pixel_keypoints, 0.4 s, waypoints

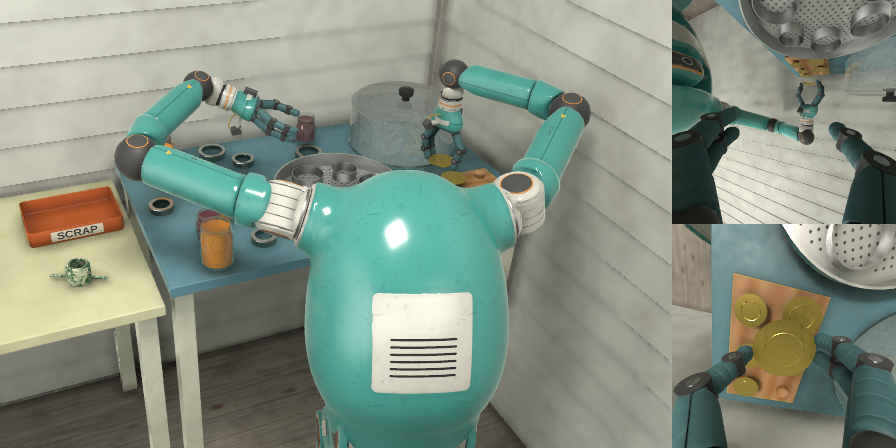R 278 -173 2000, -5 83 56, -65 -45 61, 66, tips 0 -43 146, 12 40 147, -12 40 147. L -105 -242 1824, 92 33 20, 2 -55 84, 101, tips 0 60 146, 12 -58 147, -12 -58 147. Base. Camera 1058, 5 -83 -55

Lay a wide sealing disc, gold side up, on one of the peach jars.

R576337462586404475555399452t500501500i500499500m500499500 L408320500t500500500i500500500m500500500 B500500500
